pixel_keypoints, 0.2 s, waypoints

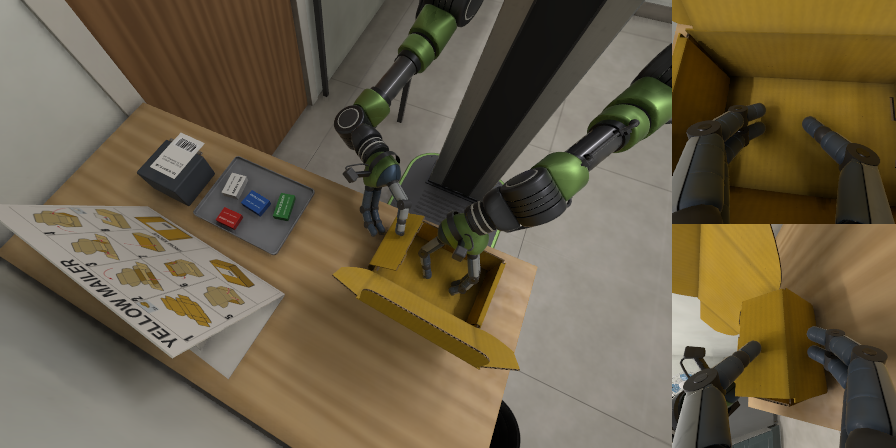R 107 8 640, 13 99 5, -52 3 85, 51, tips 0 -34 146, 12 33 147, -12 34 146. L 220 115 648, -18 83 53, -85 -40 34, 40, tips 0 29 146, 12 -28 147, -12 -28 147. Base. Camera 670, -5 -41 -91

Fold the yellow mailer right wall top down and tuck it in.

R552427498567516520545512505t500501500i500500500m500500500 L622513524585570530621594517t500520502i500500500m500499500 B500500500
